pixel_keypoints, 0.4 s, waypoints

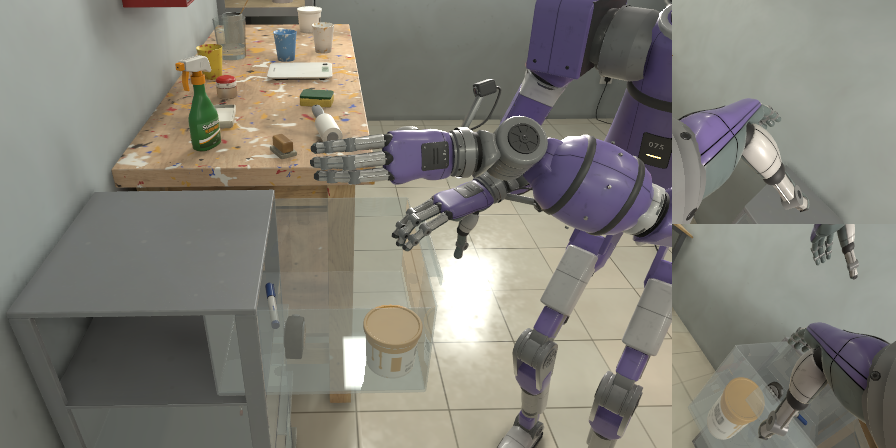R 167 47 931, -44 83 34, -76 -15 -63, 96, tips 15 -23 117, 21 117 117, 4 117 119, -12 118 115. L 11 -102 711, -86 -6 50, 50 -23 84, 96, tips 15 20 119, 21 -114 120, 4 -115 120, -13 -115 117. Camera 780, 0 -84 -54

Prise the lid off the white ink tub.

R598440467602530477559550470t500500500i500500500m500499499r500499500 L668500594595458567569502582t500500499i500501500m500500500
